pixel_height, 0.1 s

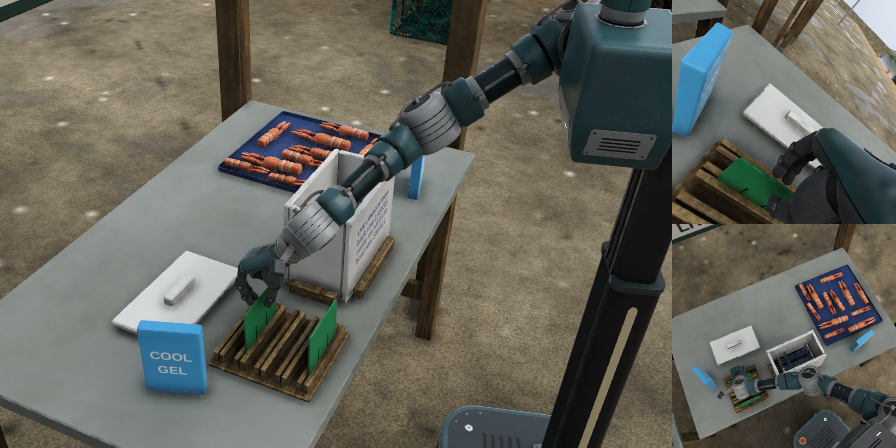R -110 943 1062, 1 100 0, -92 1 40, 18, tips 15 30 124, 24 63 125, 7 63 126, -10 40 66, -21 39 60. Base. Camera 1063, 2 58 81, 100 -4 0

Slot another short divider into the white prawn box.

R258298121t500500500i500500500m500500500r500500499l500500500
